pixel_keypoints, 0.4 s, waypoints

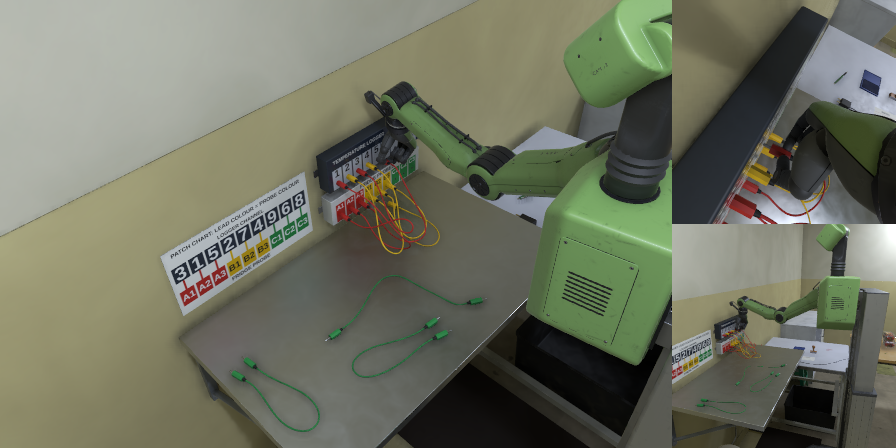R 128 -151 1478, -39 79 47, 65 -13 75, 1, tips 18 35 106, 18 57 108, 6 45 62, -10 43 56. Base. Camera 1030, -8 -76 -65

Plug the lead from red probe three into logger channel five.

R568356499545413505547413501t502522486i505480483m500500500r500500500 B500500500
